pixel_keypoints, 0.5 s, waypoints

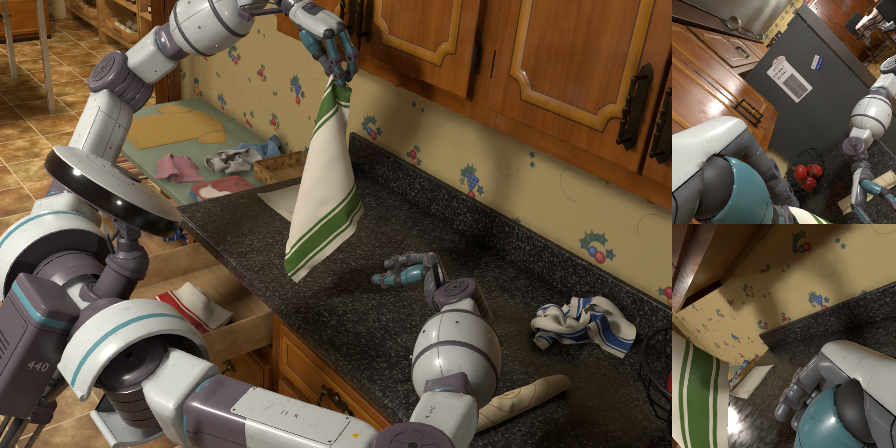R 107 103 1646, -81 7 58, 51 -39 77, 35, tips 22 30 154, 30 85 154, 6 86 154. L 9 -302 1614, 37 86 34, -62 -4 78, 0, tips 20 -49 154, 30 -64 155, 5 -61 154. Base. Camera 1957, 6 -88 -47

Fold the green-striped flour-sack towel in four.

R606556520551572514559556512t500500500m500501500 L481196501499280498505280498t505464484i499525489m502509495 B500500500
